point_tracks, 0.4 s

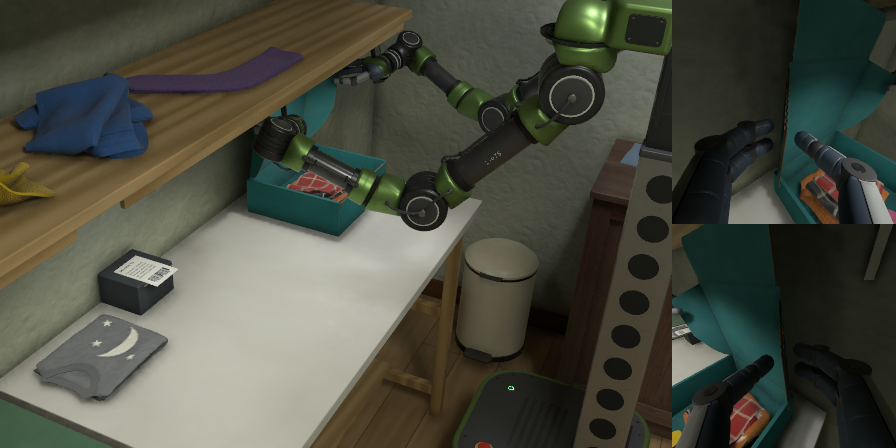R -1 -401 2227, -97 25 -7, -20 -56 80, 21, tips 0 -20 146, 12 19 147, -12 18 147. L -163 -246 1945, -43 -27 86, 90 -12 41, 22, tips 0 20 145, 12 -19 146, -12 -19 147. Base. Camera 1040, 3 -87 -49
0: (376.9, 66.0, 2.235)
1: (336.1, 79.4, 2.210)
2: (333.1, 73.1, 2.243)
3: (0.000, -0.020, 0.146)
4: (0.012, 0.019, 0.147)
5: (-0.012, 0.018, 0.147)
10: (285.7, 128.2, 1.842)
11: (274.9, 119.3, 1.954)
12: (258.4, 120.4, 1.937)
13: (0.000, 0.020, 0.145)
14: (0.012, -0.019, 0.146)
15: (-0.012, -0.019, 0.147)
base: (0.000, 0.000, 0.000)

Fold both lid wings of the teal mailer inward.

0: (377.0, 65.9, 2.235)
1: (335.8, 78.4, 2.215)
2: (333.6, 73.8, 2.239)
3: (0.000, -0.014, 0.145)
4: (0.012, 0.014, 0.146)
5: (-0.012, 0.013, 0.146)
10: (286.0, 128.2, 1.842)
11: (272.9, 119.4, 1.952)
12: (261.0, 120.2, 1.939)
13: (0.000, 0.013, 0.144)
14: (0.012, -0.013, 0.145)
15: (-0.012, -0.012, 0.146)
